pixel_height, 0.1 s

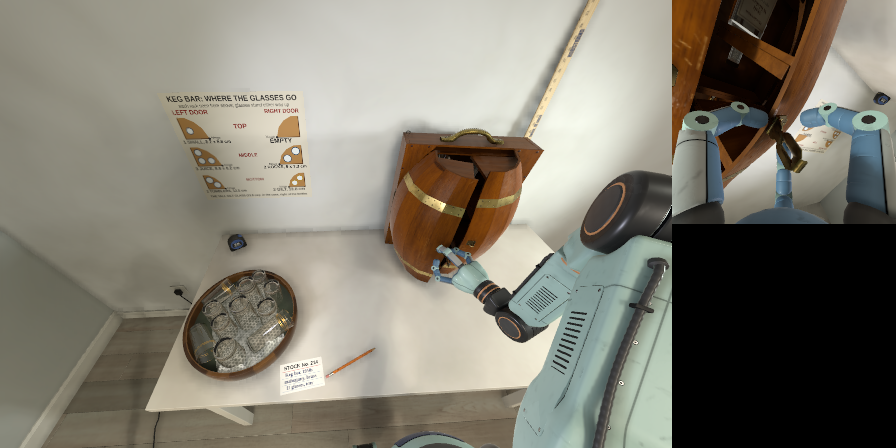R 327 550 458, -39 14 91, -92 0 -39, 40, tips 0 -28 132, 24 14 133, -24 14 132. Base. Head -3 43. Camera 784, 0 68 73, 100 0 0

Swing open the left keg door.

R430256232490490495501t500500500i500500500m500500500
